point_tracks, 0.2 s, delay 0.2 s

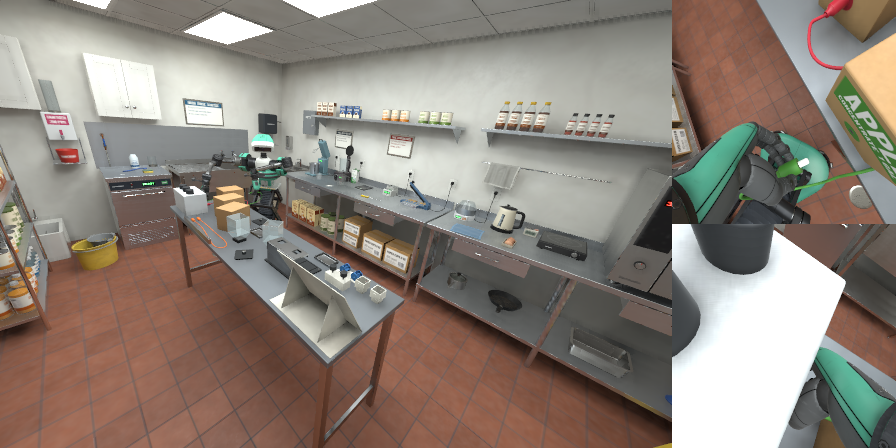R -1186 -208 2188, 11 99 -1, -70 8 71, 14, tips 11 31 123, 17 59 125, 6 60 126, -10 43 56, -22 42 51. L -835 -309 2421, -57 57 59, -58 -79 20, 16, tips 15 -29 124, 24 -59 125, 6 -61 125, -11 -43 56, -22 -42 51. Base. Camera 1679, 9 -92 -38
0: (201.1, 186.4, 2.189)
1: (203.0, 199.4, 2.176)
2: (201.8, 200.0, 2.200)
3: (0.011, 0.031, 0.123)
4: (0.017, 0.059, 0.125)
5: (0.006, 0.060, 0.126)
6: (-0.010, 0.043, 0.056)
7: (-0.022, 0.042, 0.051)
10: (255.2, 183.7, 2.350)
11: (249.7, 190.4, 2.425)
12: (251.6, 193.2, 2.417)
13: (0.015, -0.029, 0.124)
14: (0.024, -0.059, 0.125)
15: (0.006, -0.061, 0.125)
16: (-0.011, -0.043, 0.056)
17: (-0.022, -0.042, 0.051)
base: (0.000, 0.000, 0.000)

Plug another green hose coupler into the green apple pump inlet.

0: (200.4, 186.6, 2.186)
1: (202.1, 199.8, 2.177)
2: (201.4, 200.1, 2.191)
3: (0.023, 0.075, 0.099)
4: (0.020, 0.038, 0.116)
5: (0.004, 0.034, 0.111)
10: (255.0, 183.8, 2.348)
11: (250.0, 191.1, 2.422)
12: (251.0, 192.7, 2.418)
13: (0.018, -0.057, 0.113)
14: (0.022, -0.047, 0.121)
15: (0.005, -0.047, 0.119)
